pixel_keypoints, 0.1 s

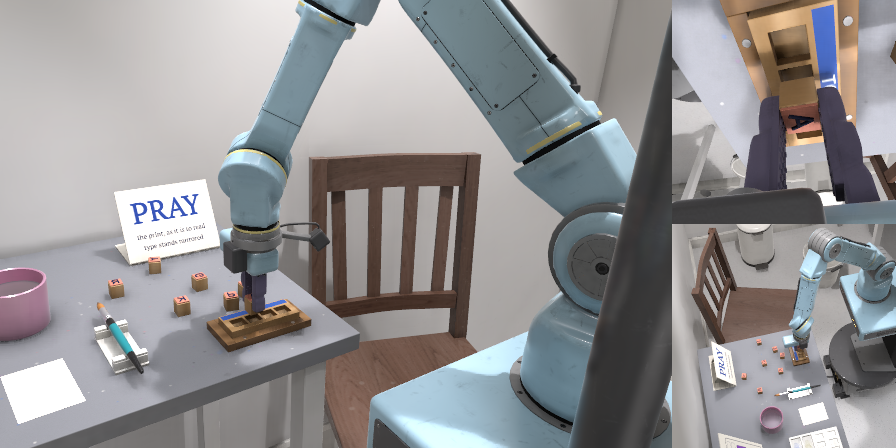R -113 109 861, -4 93 37, -57 -33 75, 19. Camera 1281, 4 -93 -37

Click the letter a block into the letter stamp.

R420503503424624511417614495
